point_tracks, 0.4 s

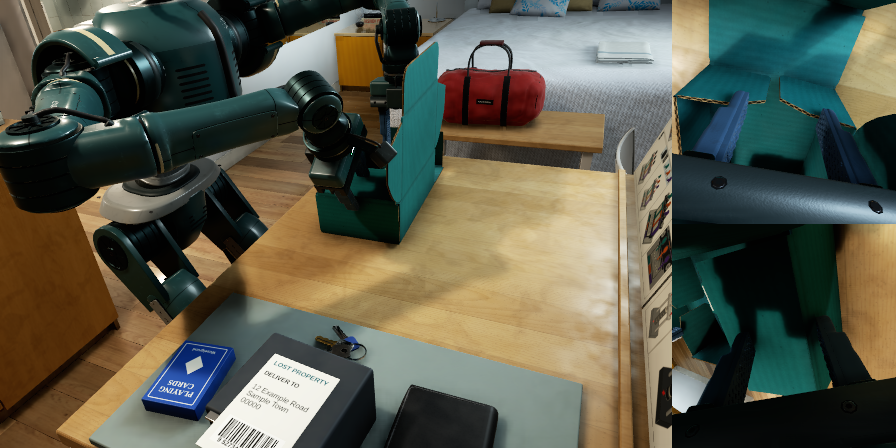R 33 -59 799, 30 44 84, -28 89 -37, 52. L 130 -157 966, 9 89 45, 91 12 -41, 57. Base. Camera 450, -8 -86 -51
0: (332.8, 142.7, 0.698)
1: (361.7, 167.3, 0.812)
2: (349.6, 205.9, 0.786)
10: (400.9, 78.2, 0.911)
11: (422.1, 142.7, 0.950)
12: (383.7, 140.6, 0.981)
base: (0.000, 0.000, 0.000)

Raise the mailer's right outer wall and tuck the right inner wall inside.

0: (333.0, 142.9, 0.700)
1: (361.7, 167.3, 0.815)
2: (349.6, 205.8, 0.789)
10: (400.4, 84.7, 0.918)
11: (421.0, 148.6, 0.958)
12: (382.6, 145.8, 0.989)
